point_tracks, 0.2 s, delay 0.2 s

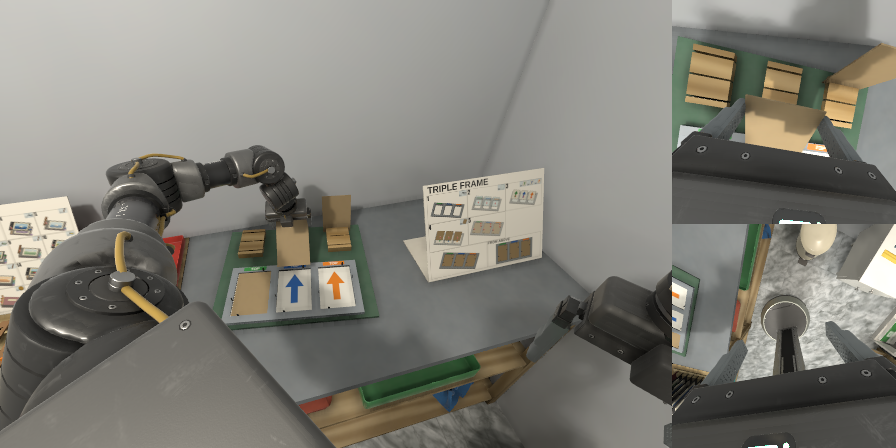R 274 170 297, 0 75 66, 74 44 -50, 110. L -138 -2 897, 0 38 92, 100 -7 2, 99. Head 42 41. Camera 732, 0 -75 -66
0: (696.3, 327.3, 0.218)
1: (531.9, 345.7, 0.330)
2: (685.5, 438.1, 0.265)
10: (284.3, 205.4, 0.786)
11: (309.8, 221.0, 0.899)
12: (271.6, 223.6, 0.896)
head: (0.732, 0.720)

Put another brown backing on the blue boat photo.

0: (696.5, 327.4, 0.218)
1: (531.9, 345.7, 0.330)
2: (685.5, 438.3, 0.265)
10: (285.5, 226.1, 0.797)
11: (310.9, 253.1, 0.879)
12: (273.9, 256.8, 0.877)
